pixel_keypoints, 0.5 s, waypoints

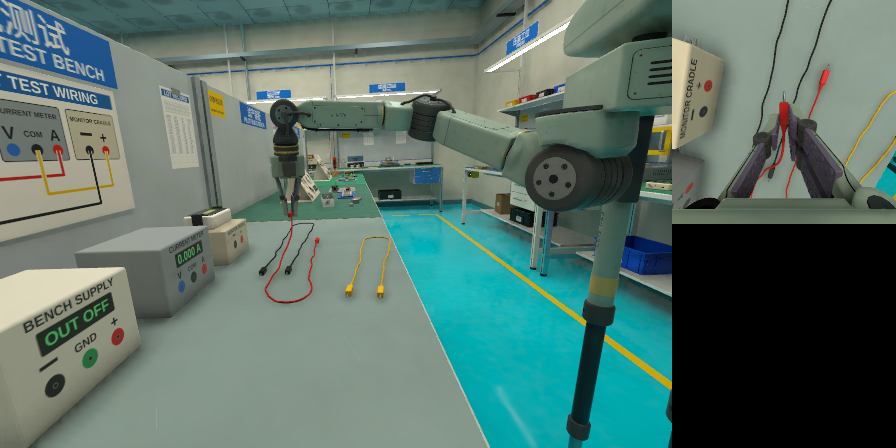R -127 -43 852, 0 92 38, 97 -10 24, 11. Base. Camera 265, -5 -97 -22

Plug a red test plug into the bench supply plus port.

R433380240430467245438464255 B500500500
